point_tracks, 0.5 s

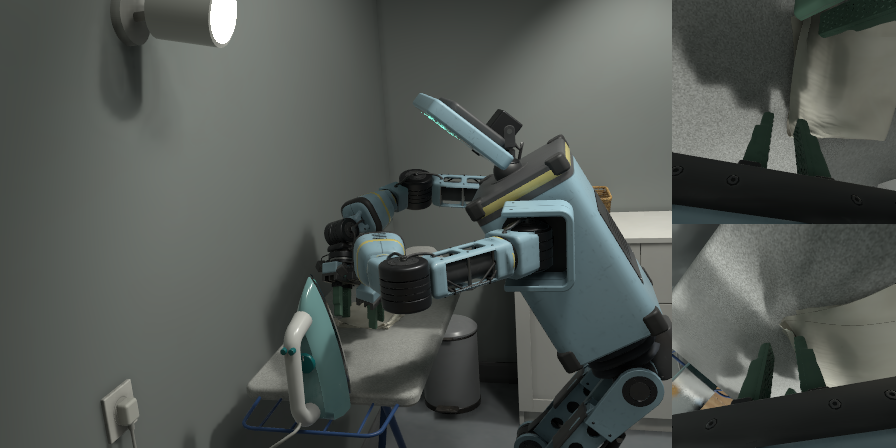R 16 224 1858, 1 97 -26, 59 20 78, 24. L 99 235 1791, 4 86 50, 54 -44 72, 24. Camera 1552, -9 -97 -22
0: (341.0, 264.7, 1.889)
1: (336.3, 310.1, 1.841)
2: (346.3, 312.0, 1.875)
10: (375.0, 278.5, 1.731)
11: (379.9, 314.3, 1.807)
12: (371.1, 323.8, 1.776)

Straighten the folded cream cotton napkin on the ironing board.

0: (334.2, 241.2, 1.885)
1: (327.9, 285.3, 1.832)
2: (338.0, 288.5, 1.866)
10: (377.6, 255.2, 1.693)
11: (381.1, 294.5, 1.764)
12: (372.0, 303.0, 1.732)
